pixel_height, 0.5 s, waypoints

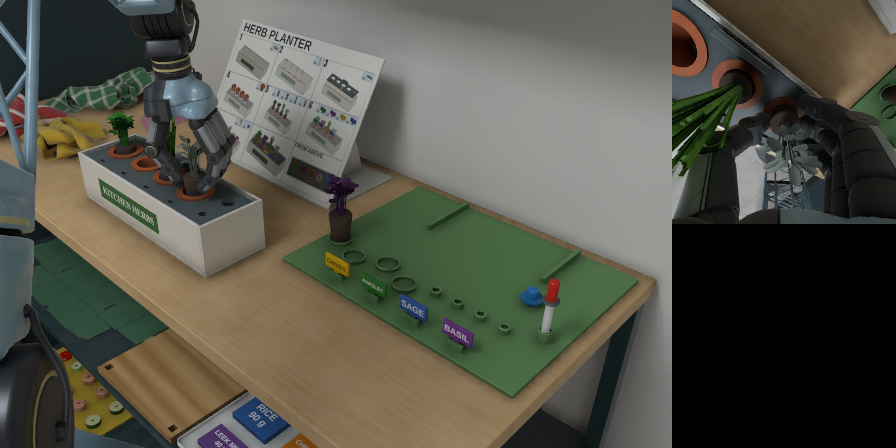R -247 534 1059, 7 100 -2, 98 -7 -18, 37, tips 0 -30 176, 30 27 178, 0 30 179, -30 27 178. Base. Camera 662, 0 51 86, 100 0 0

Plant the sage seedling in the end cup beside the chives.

R193174125500500500503t500499500i500502500m500502500r500502500
